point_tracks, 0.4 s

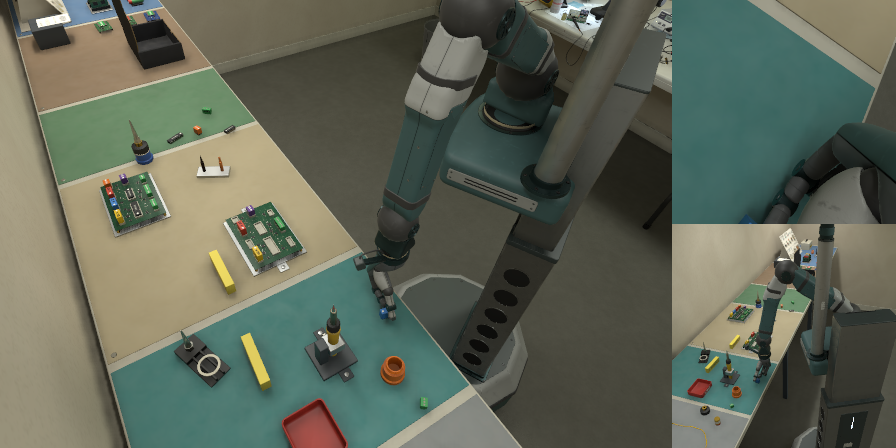R 107 177 961, 18 96 22, -26 -17 95, 21, tips 19 3 125, 20 37 109, 5 40 64. Base. Camera 849, 1 -66 -75
0: (375.6, 252.3, 0.934)
1: (388.0, 307.9, 0.942)
2: (381.2, 301.5, 0.980)
3: (0.019, 0.003, 0.125)
4: (0.020, 0.037, 0.109)
5: (0.005, 0.040, 0.064)
base: (0.000, 0.000, 0.000)

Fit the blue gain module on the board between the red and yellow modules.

0: (375.7, 252.9, 0.936)
1: (387.2, 307.8, 0.947)
2: (381.8, 302.6, 0.978)
3: (0.016, 0.011, 0.125)
4: (0.020, 0.037, 0.110)
